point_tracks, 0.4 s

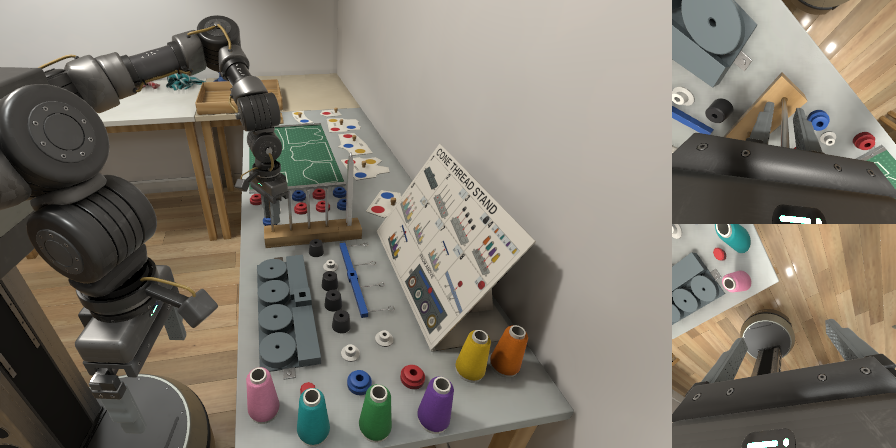R -210 174 462, -1 82 57, -4 57 -82, 110. L -172 -21 1060, -1 82 57, -65 -44 62, 28. Base. Camera 675, 1 -82 -57
0: (125.6, 298.5, 0.394)
1: (176.6, 327.6, 0.515)
2: (129.9, 426.5, 0.409)
10: (266.7, 175.4, 0.991)
11: (266.0, 211.3, 1.075)
12: (275.8, 219.0, 1.045)
base: (0.000, 0.000, 0.000)

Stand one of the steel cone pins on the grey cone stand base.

0: (125.4, 298.4, 0.394)
1: (176.4, 327.5, 0.515)
2: (129.7, 426.5, 0.409)
10: (266.3, 175.5, 0.992)
11: (268.5, 213.5, 1.067)
12: (272.6, 216.8, 1.054)
